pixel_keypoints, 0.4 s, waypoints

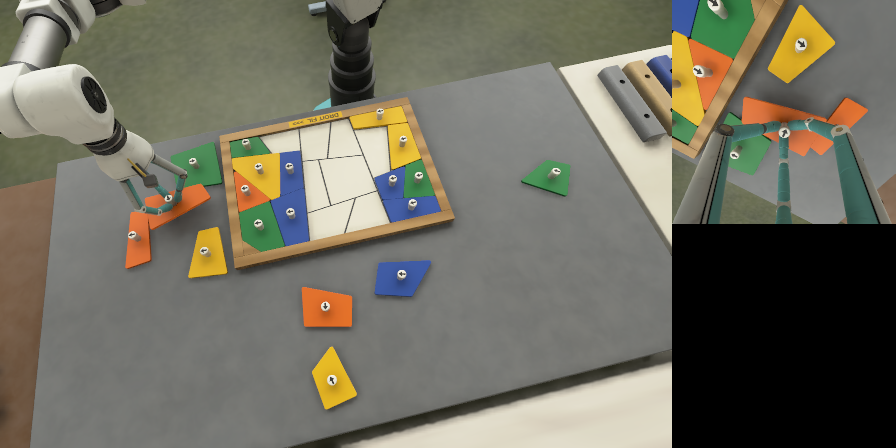R -344 -50 731, 4 39 92, -95 29 -8, 10, tips 0 -11 199, 11 6 199, -9 5 199. Base. Camera 700, -4 -38 -92

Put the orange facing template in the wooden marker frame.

R358383492387435491377433496t500505498i492496497m507496497
